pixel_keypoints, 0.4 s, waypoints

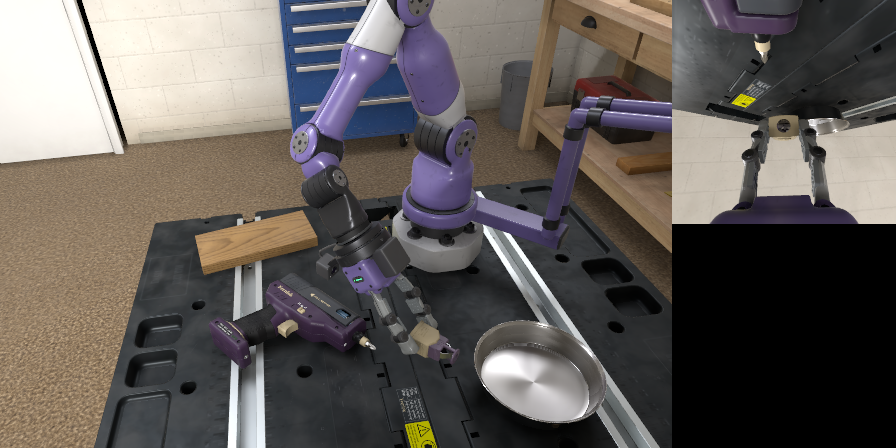R 98 131 612, 53 84 13, 61 -49 62, 33. Camera 1359, -5 -81 -59

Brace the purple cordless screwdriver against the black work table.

R610548444660684465668646463
